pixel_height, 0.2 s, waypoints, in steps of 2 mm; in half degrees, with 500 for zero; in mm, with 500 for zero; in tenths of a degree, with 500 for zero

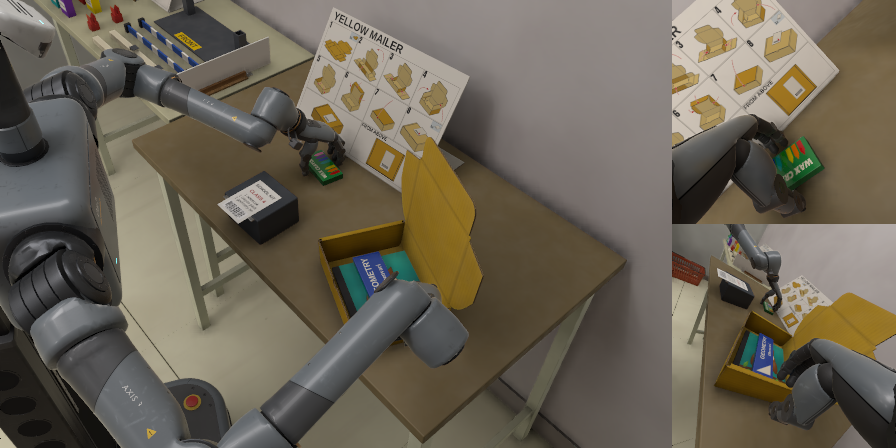R 121 889 621, 2 99 17, 3 -17 99, 31, tips 17 23 124, 26 71 124, 6 70 124, -15 71 121. L -35 987 1151, 0 100 0, -85 1 -52, 70, tips 16 -4 124, 28 -90 125, 6 -90 125, -17 -91 121. Base. Camera 1833, 0 72 69, 100 0 0

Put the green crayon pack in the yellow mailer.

Rt500501500i500500500m500500500r500500500 L321165419500500500501t500500500i500501500m500500500r500500500 B500500500
